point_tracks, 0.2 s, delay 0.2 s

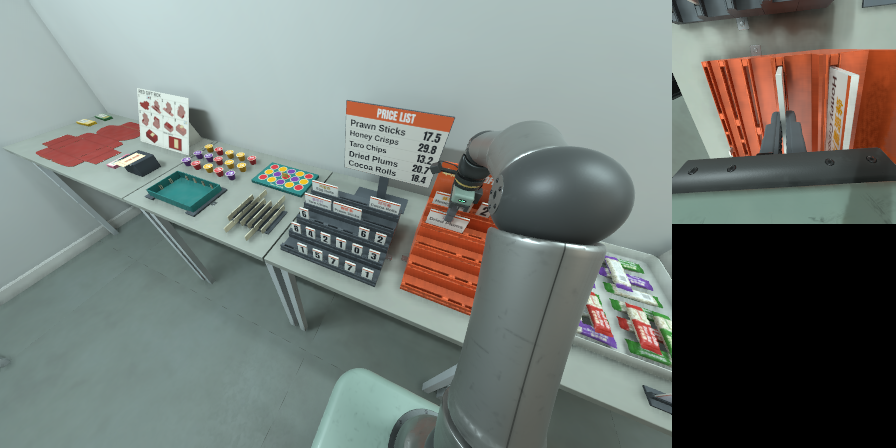R 345 -23 683, 0 68 73, 42 -66 62, 5. Base. Camera 684, 0 -68 -73
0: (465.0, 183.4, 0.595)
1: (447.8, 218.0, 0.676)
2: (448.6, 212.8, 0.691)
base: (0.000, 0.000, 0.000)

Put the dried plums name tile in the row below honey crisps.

0: (463.1, 187.2, 0.604)
1: (446.4, 220.4, 0.686)
2: (447.1, 216.2, 0.698)
